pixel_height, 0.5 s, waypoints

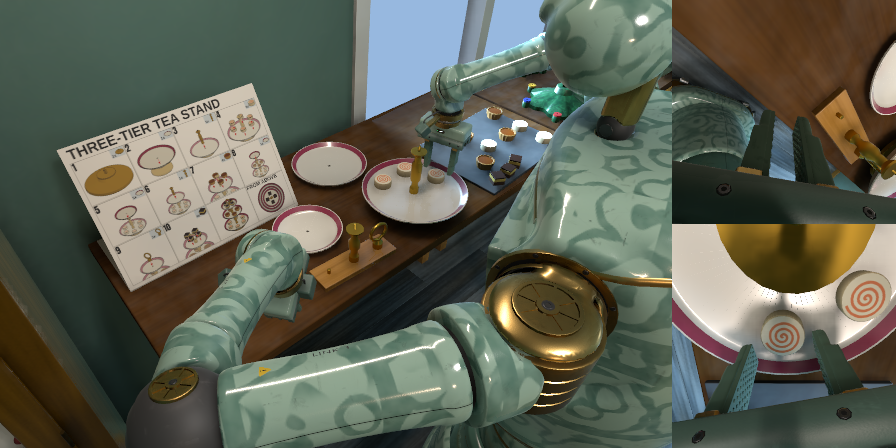R 247 674 956, 0 100 0, -82 0 57, 51. L -72 666 540, 10 91 40, 20 -42 89, 18. Base. Camera 752, 0 67 74, 100 0 0

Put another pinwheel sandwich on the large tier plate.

R472141076499430500500 L296298086
